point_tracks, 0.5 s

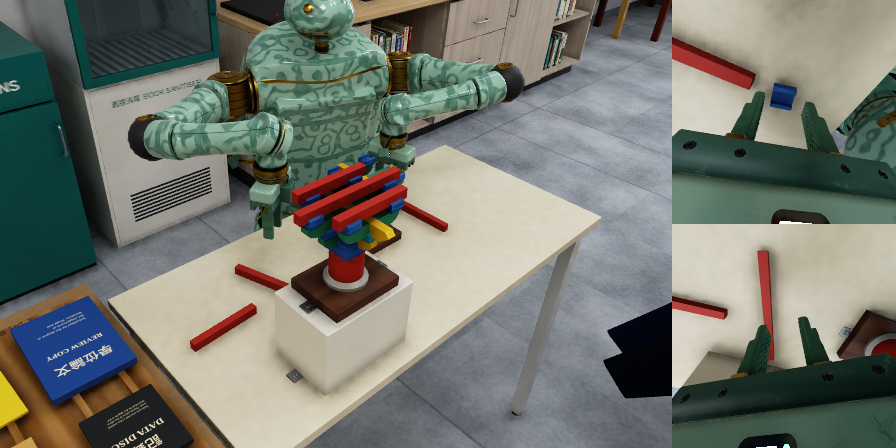R -131 6 1224, -3 81 58, 27 -55 79, 34. L 136 -100 1544, -4 82 57, -83 -34 43, 45. Base. Camera 1642, 3 -82 -57
0: (269.9, 176.1, 1.154)
1: (266.8, 233.5, 1.202)
2: (276.2, 218.8, 1.245)
10: (391.5, 143.3, 1.476)
11: (376.5, 180.8, 1.558)
12: (398.4, 188.6, 1.530)
base: (0.000, 0.000, 0.000)

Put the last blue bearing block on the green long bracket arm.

0: (258.8, 215.8, 1.178)
1: (253.6, 269.7, 1.228)
2: (268.2, 255.5, 1.268)
10: (391.7, 143.4, 1.476)
11: (376.6, 180.9, 1.558)
12: (398.6, 188.6, 1.530)
